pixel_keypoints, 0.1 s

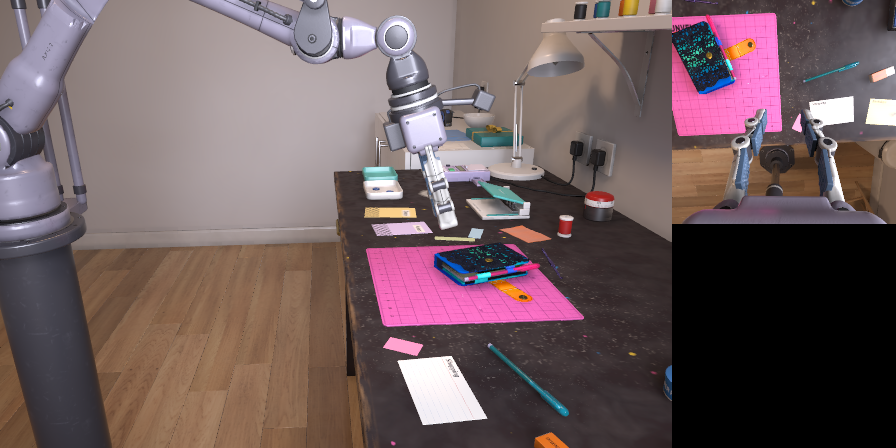R 149 -21 730, 31 90 30, -3 33 -94, 46. Camera 416, -2 -94 -33

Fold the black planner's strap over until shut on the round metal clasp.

R608368541629474533638493542
